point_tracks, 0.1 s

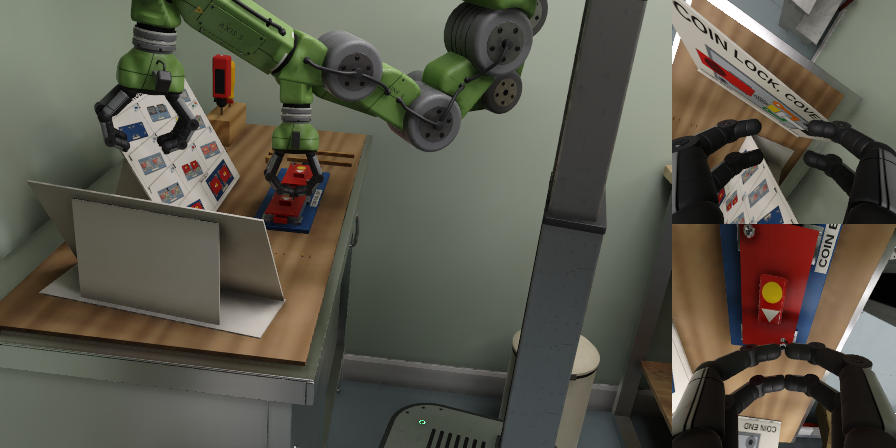R -85 -54 1443, -4 97 22, 100 3 8, 3, tips 18 -10 131, 18 9 131, -18 6 129, -18 -6 129. L -286 -111 1075, -19 91 36, -90 -2 -43, 45, tips 18 31 131, 18 -30 131, -18 -30 131, -18 29 130. Base. Camera 621, 6 -91 -41
0: (294.5, 135.7, 1.416)
1: (286.9, 195.7, 1.442)
2: (298.4, 196.0, 1.444)
3: (0.018, -0.010, 0.131)
4: (0.018, 0.009, 0.131)
5: (-0.018, 0.006, 0.129)
6: (-0.018, -0.006, 0.129)
10: (150.6, 68.5, 1.032)
11: (120.0, 147.0, 1.061)
12: (164.4, 149.9, 1.088)
13: (0.018, 0.031, 0.131)
14: (0.018, -0.030, 0.131)
15: (-0.018, -0.030, 0.131)
16: (-0.018, 0.029, 0.130)
base: (0.000, 0.000, 0.000)

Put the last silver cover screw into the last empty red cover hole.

0: (295.1, 145.2, 1.407)
1: (288.3, 205.6, 1.432)
2: (298.4, 205.8, 1.434)
3: (0.018, -0.006, 0.129)
4: (0.018, 0.003, 0.128)
5: (-0.018, 0.003, 0.128)
6: (-0.018, -0.003, 0.128)
10: (150.5, 68.4, 1.032)
11: (120.2, 146.9, 1.061)
12: (164.4, 149.7, 1.089)
13: (0.018, 0.030, 0.131)
15: (-0.018, -0.029, 0.130)
